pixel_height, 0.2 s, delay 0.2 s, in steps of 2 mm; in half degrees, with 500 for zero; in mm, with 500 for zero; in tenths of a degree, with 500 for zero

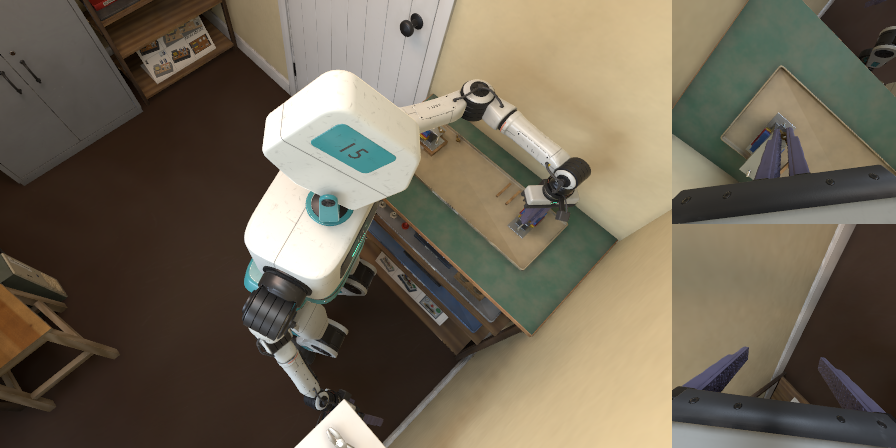R 103 1627 11, 62 77 -15, -65 61 44, 128. L 568 1149 529, 0 100 0, -100 0 -3, 11. Base. Camera 2038, 0 91 41, 100 0 0

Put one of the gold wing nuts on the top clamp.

R364411206 L527217445500607500496 B500500500
